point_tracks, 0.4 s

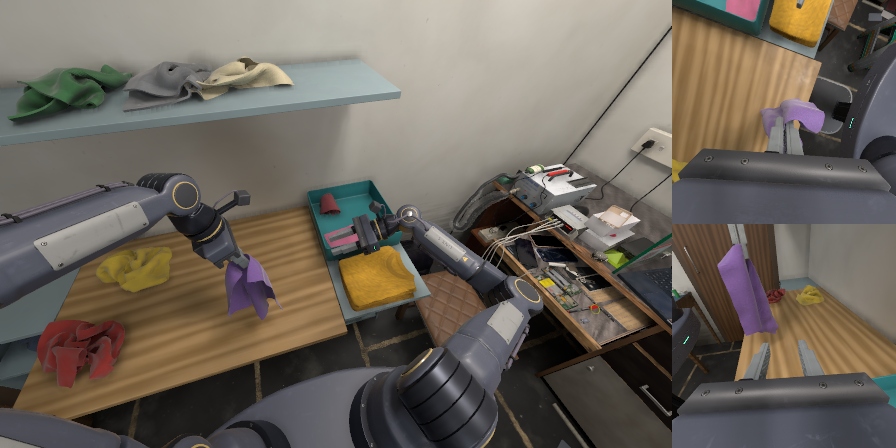R -4 61 719, -94 34 11, -18 -72 67, 40. L -213 85 564, 24 59 77, 50 60 -62, 2. Base. Camera 1572, 0 -68 -73
0: (372.5, 230.2, 0.706)
1: (335.4, 251.9, 0.699)
2: (331.9, 236.0, 0.739)
10: (209.3, 230.1, 0.471)
11: (243.9, 263.2, 0.557)
12: (241.4, 256.5, 0.571)
base: (0.000, 0.000, 0.000)

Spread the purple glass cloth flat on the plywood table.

0: (371.9, 229.7, 0.710)
1: (335.0, 251.3, 0.703)
2: (331.5, 235.6, 0.744)
10: (209.8, 228.7, 0.476)
11: (243.9, 261.6, 0.561)
12: (241.6, 255.6, 0.574)
base: (0.001, 0.000, 0.000)
